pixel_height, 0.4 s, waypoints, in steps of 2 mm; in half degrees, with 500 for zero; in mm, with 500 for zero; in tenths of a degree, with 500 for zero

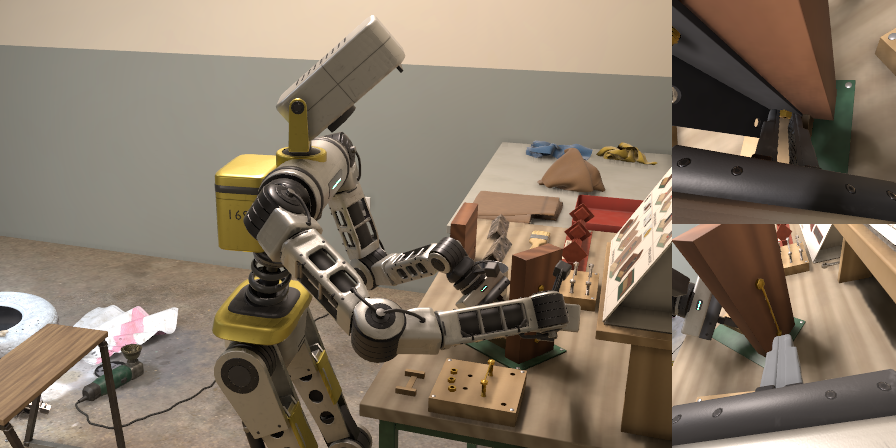R 402 704 1440, 24 47 85, 96 0 -27, 0. L 374 792 1583, 68 69 -25, -70 51 -50, 12. Base. Camera 1667, 0 33 94, 100 0 0

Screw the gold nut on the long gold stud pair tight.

R547318482 L513326437506501491496 B500500500
